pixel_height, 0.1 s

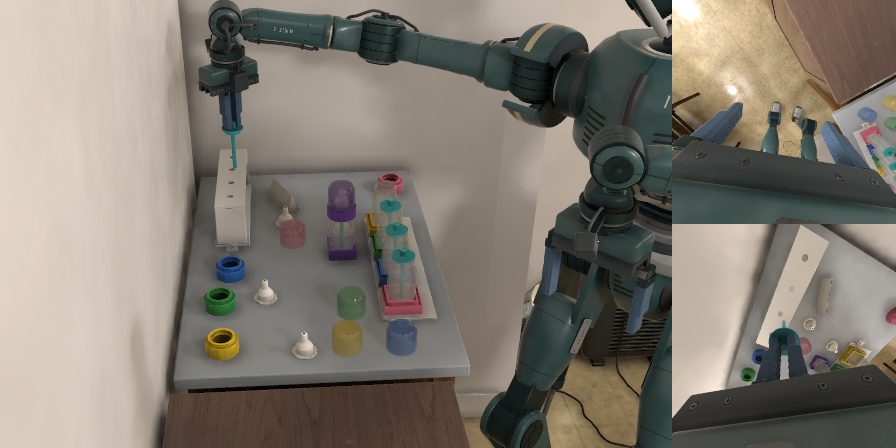R -211 727 1636, 0 100 0, 75 0 66, 11. L 326 671 935, 0 100 0, -72 0 69, 110. Base. Camera 962, 0 51 86, 100 0 0

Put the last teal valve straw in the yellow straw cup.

R249113252500491499497 L590302291 B500500500
